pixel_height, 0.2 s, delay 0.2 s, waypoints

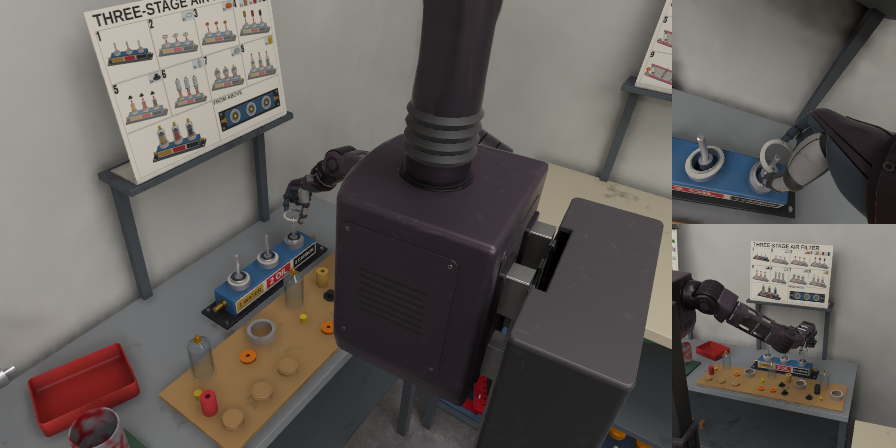R -89 708 1044, -25 95 -18, -62 -1 79, 30, tips 13 9 105, 13 67 106, 5 36 58, -8 34 52, -18 34 47. Base. Camera 852, 1 58 82, 100 -2 0

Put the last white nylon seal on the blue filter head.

R293229095500500500485t500503500i500496500m500500501r500500500l500500500 B501501500
